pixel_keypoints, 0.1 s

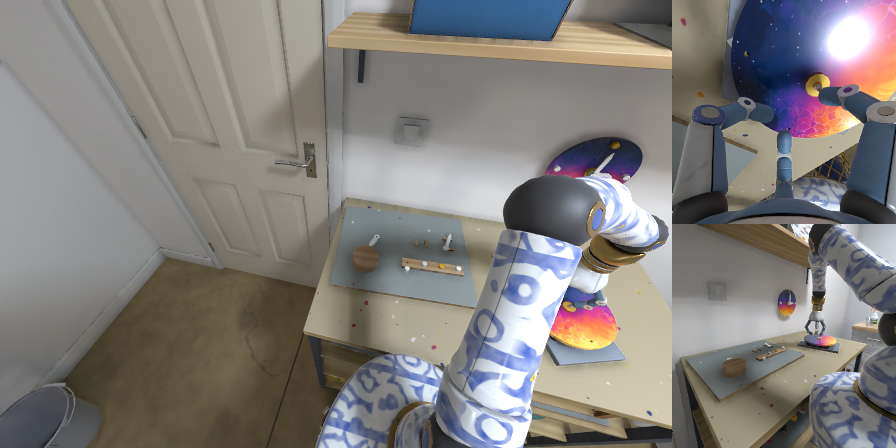R 561 183 656, 2 67 74, -9 74 -67, 47, tips 0 -22 132, 45 23 140, -19 12 132. Base. Camera 686, 0 -67 -74

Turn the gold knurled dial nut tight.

R715549535682575522691600539t500502500i486496499m502498500 B500500501
